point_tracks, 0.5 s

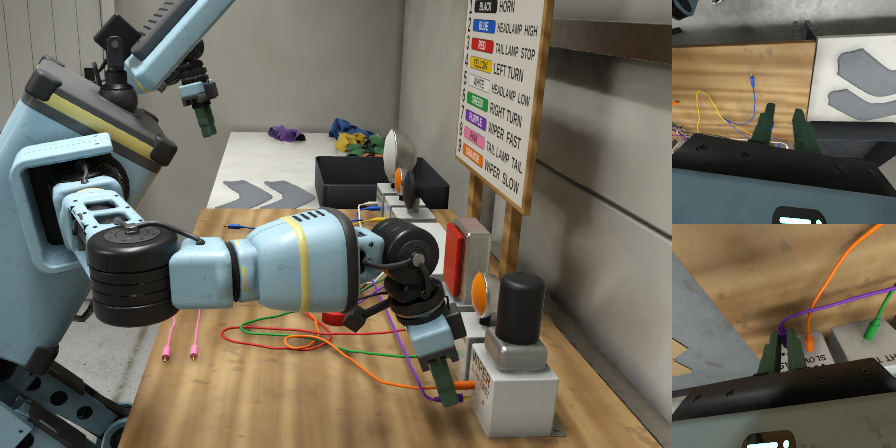R 144 218 910, 31 90 32, -8 -31 95, 10. L -314 -229 1734, 23 94 24, 18 -28 94, 26. Base. Camera 519, 3 -95 -30
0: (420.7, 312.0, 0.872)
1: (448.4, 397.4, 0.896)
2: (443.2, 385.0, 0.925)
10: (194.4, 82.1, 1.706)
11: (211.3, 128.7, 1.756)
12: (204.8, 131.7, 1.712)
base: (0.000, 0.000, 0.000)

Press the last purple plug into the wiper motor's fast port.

0: (427.0, 308.9, 0.870)
1: (450.0, 394.1, 0.898)
2: (446.4, 385.8, 0.917)
10: (194.4, 81.9, 1.705)
11: (211.4, 128.6, 1.756)
12: (204.8, 131.5, 1.712)
